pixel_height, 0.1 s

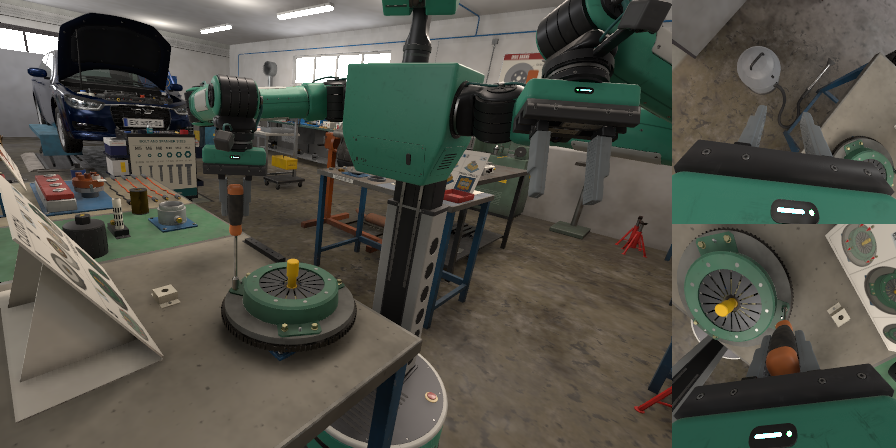R -182 206 633, 0 100 0, -96 0 -26, 29. L 262 61 363, -12 88 -46, -97 0 26, 45. Base. Camera 445, 3 33 94, 100 -9 0

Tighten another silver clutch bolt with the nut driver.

R234208240499552501471 L564188384 B500500500
